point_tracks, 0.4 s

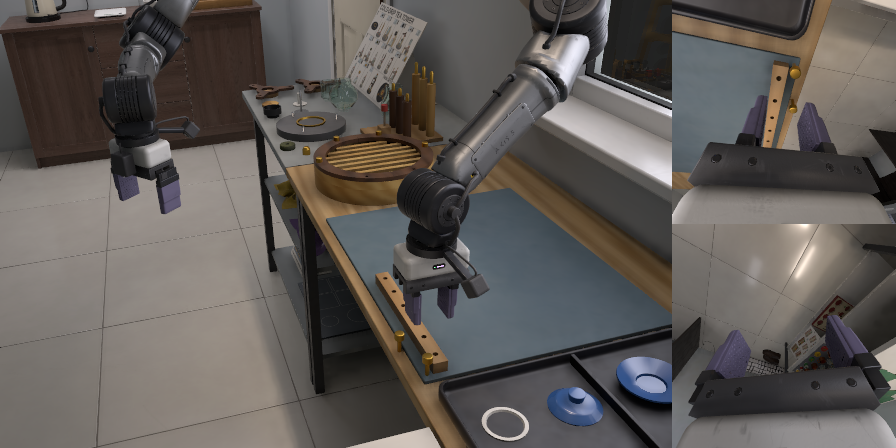R -321 -46 1132, 4 89 46, 83 23 -51, 94. L 136 122 959, 4 88 47, -96 16 -23, 40. Base. Camera 669, -4 -88 -46
0: (135.3, 129.5, 1.076)
1: (125.9, 189.2, 1.161)
2: (171.2, 203.2, 1.102)
10: (430.6, 234.8, 0.903)
11: (409.2, 311.0, 0.952)
12: (447.4, 303.0, 0.966)
base: (0.000, 0.000, 0.000)

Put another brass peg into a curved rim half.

0: (135.2, 129.5, 1.076)
1: (125.9, 189.2, 1.161)
2: (171.1, 203.1, 1.103)
10: (430.5, 251.1, 0.885)
11: (408.9, 328.3, 0.933)
12: (448.0, 319.8, 0.947)
